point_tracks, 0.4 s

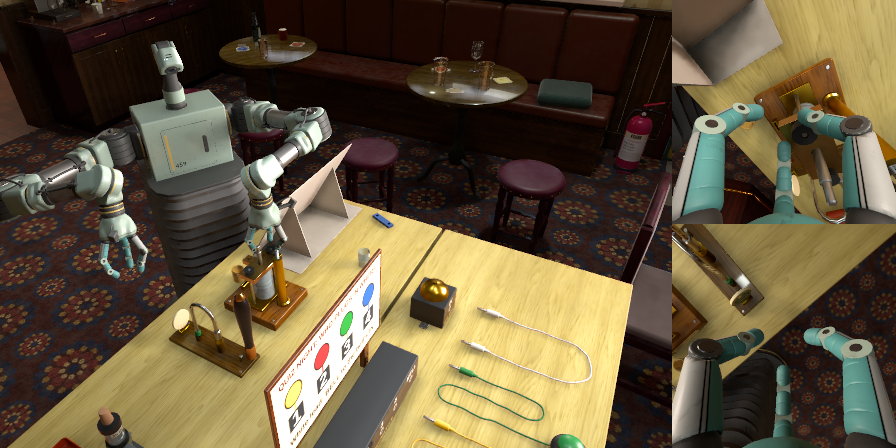R -556 118 1348, 13 94 30, -97 6 25, 53, tips 0 -34 146, 30 17 147, -30 17 146. L -197 62 1477, 4 79 62, 88 26 -39, 48, tips 0 26 145, 30 -18 147, -30 -17 147. Base. Camera 1085, -3 -81 -59
0: (115.5, 224.6, 1.312)
1: (139.3, 266.4, 1.339)
2: (115.6, 267.4, 1.357)
3: (0.000, -0.034, 0.146)
4: (0.030, 0.017, 0.147)
5: (-0.030, 0.017, 0.146)
10: (262.8, 211.2, 1.403)
11: (277.6, 247.3, 1.464)
12: (258.4, 240.8, 1.490)
13: (0.000, 0.026, 0.145)
14: (0.030, -0.018, 0.147)
15: (-0.030, -0.017, 0.147)
base: (0.000, 0.000, 0.000)

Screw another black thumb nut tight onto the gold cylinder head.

0: (115.0, 225.4, 1.311)
1: (139.0, 267.1, 1.338)
2: (115.2, 268.2, 1.356)
10: (260.1, 212.3, 1.395)
11: (275.4, 249.7, 1.451)
12: (255.0, 242.1, 1.482)
13: (0.000, 0.036, 0.147)
15: (-0.030, -0.018, 0.146)
